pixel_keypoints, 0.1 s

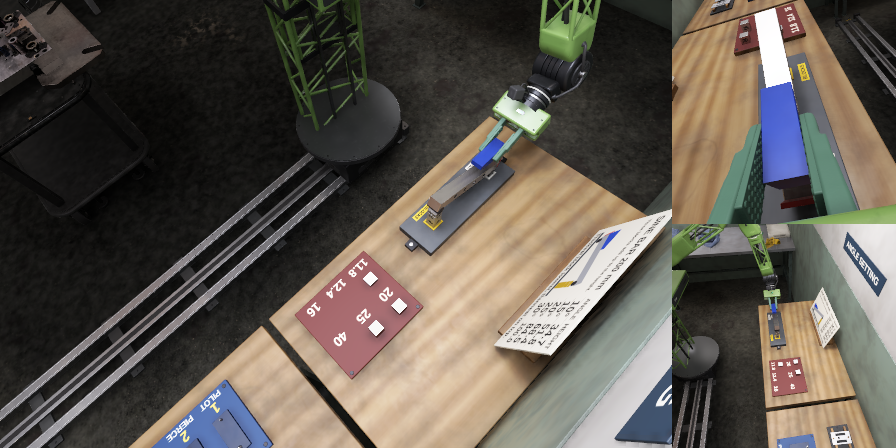R 343 -153 947, -60 78 19, -67 -62 41, 27. Base. Camera 931, -14 -43 -89

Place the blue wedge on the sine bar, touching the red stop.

R684338510654409512641397507 B500500500
